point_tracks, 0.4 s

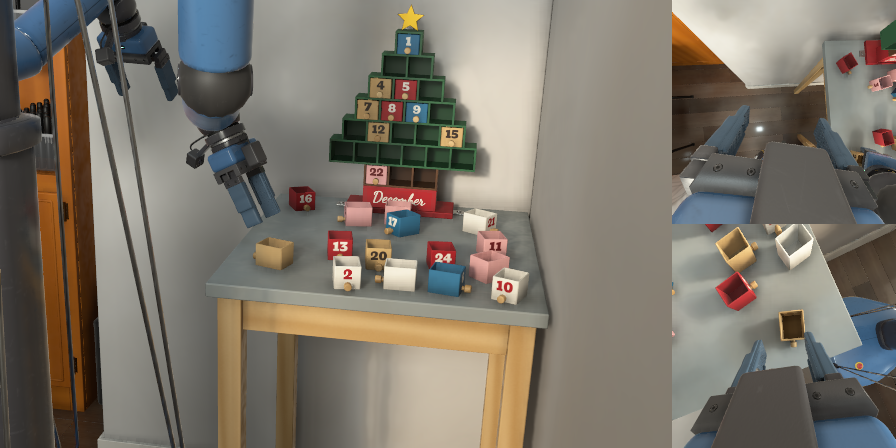R -125 -17 1451, 41 91 10, -38 27 -89, 56. L -345 -246 1576, 16 70 70, 92 14 -36, 94. Base. Camera 1259, 4 -95 -30
0: (230.6, 147.2, 1.439)
1: (270.9, 207.0, 1.484)
2: (250.0, 218.6, 1.417)
10: (124.0, 31.6, 1.493)
11: (172.5, 90.6, 1.556)
12: (119.7, 85.2, 1.597)
base: (0.000, 0.000, 0.000)

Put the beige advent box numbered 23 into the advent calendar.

0: (227.2, 152.4, 1.437)
1: (267.4, 213.5, 1.477)
2: (243.1, 224.6, 1.412)
10: (124.0, 31.6, 1.493)
11: (172.6, 90.6, 1.556)
12: (119.8, 85.2, 1.597)
